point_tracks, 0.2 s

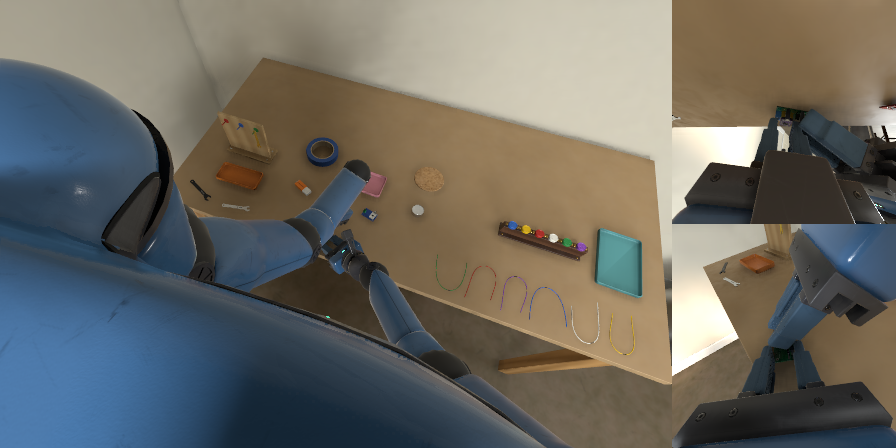R -29 53 969, -56 -36 75, 76 -58 29, 29. L -49 25 968, -46 71 53, 65 68 -34, 19. Camera 904, 0 -46 -89
0: (348.8, 257.9, 0.879)
1: (319.0, 245.2, 0.962)
2: (331.4, 235.7, 0.976)
10: (337.2, 201.6, 0.904)
11: (322.8, 235.6, 0.962)
12: (314.6, 226.7, 0.975)

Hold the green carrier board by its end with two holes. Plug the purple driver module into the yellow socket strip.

0: (348.7, 257.7, 0.880)
1: (322.6, 242.2, 0.966)
2: (327.7, 238.3, 0.972)
10: (337.3, 202.0, 0.905)
11: (324.0, 237.2, 0.961)
12: (313.5, 225.7, 0.978)
